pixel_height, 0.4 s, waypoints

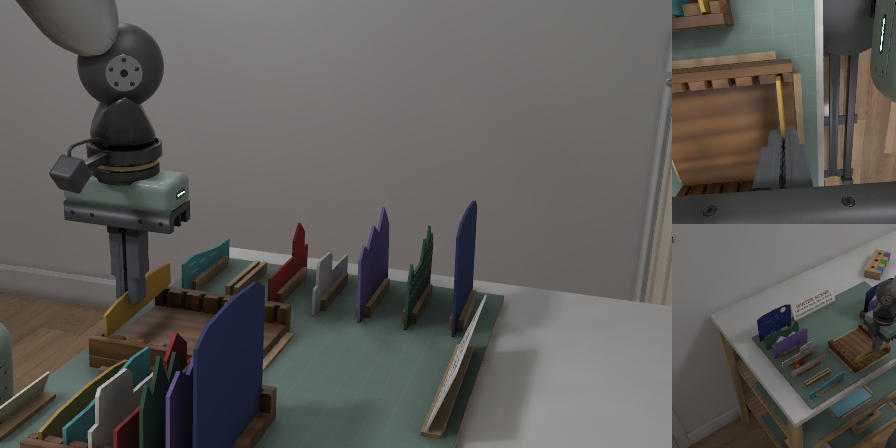R -187 344 912, 2 100 6, -96 0 27, 2. Base. Camera 413, 1 28 96, 100 -5 0

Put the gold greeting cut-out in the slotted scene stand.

R130297059498499499498 B500500500
